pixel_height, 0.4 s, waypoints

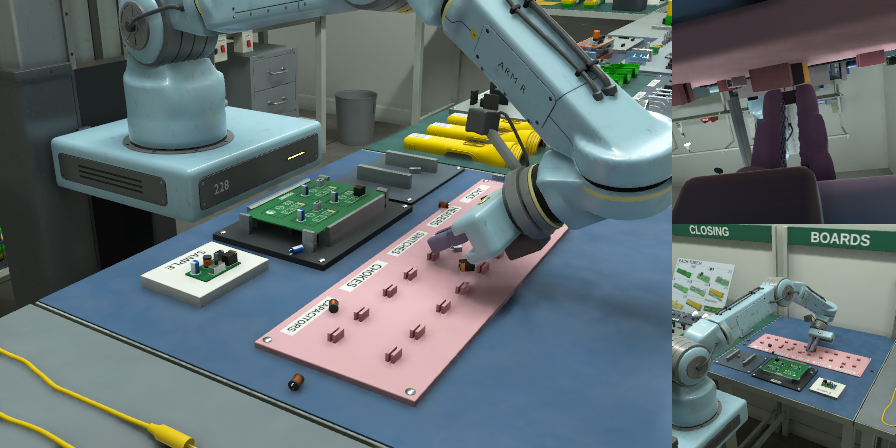R 115 294 674, -70 56 45, -54 0 -84, 8. Base. Camera 319, 0 38 92, 100 0 0

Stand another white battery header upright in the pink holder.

R445240022499500500492 B500500500
